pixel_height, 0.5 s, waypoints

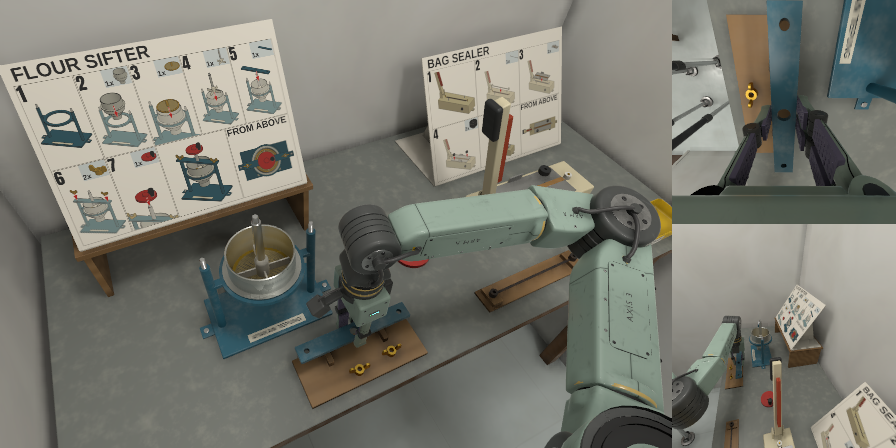R 63 694 359, 0 100 0, -44 0 90, 30. Base. Camera 756, 3 76 65, 100 -4 0

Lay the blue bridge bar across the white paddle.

R307257236500500500485 B500500500
